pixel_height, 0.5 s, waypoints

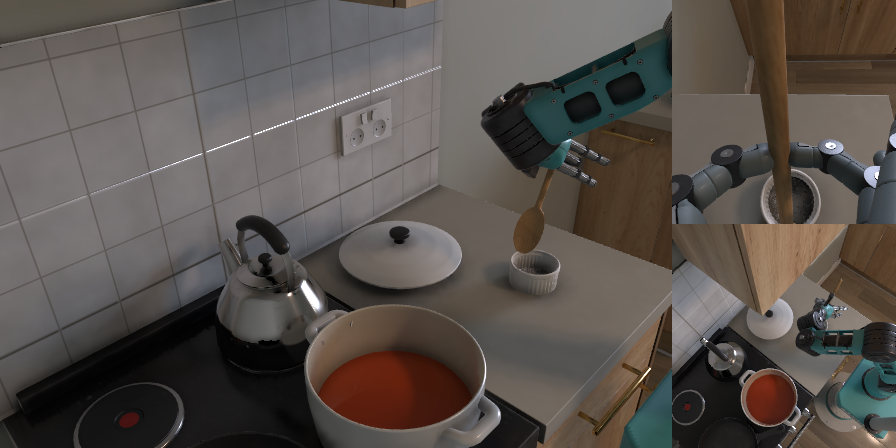R 357 450 952, 53 60 60, 74 2 -67, 5, tips 0 -12 107, 19 73 119, 0 7 109, -19 65 122. Camera 693, -3 50 86, 100 5 0

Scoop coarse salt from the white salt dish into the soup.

R570168205498524493495t500515490i500502499m500475477r500500500
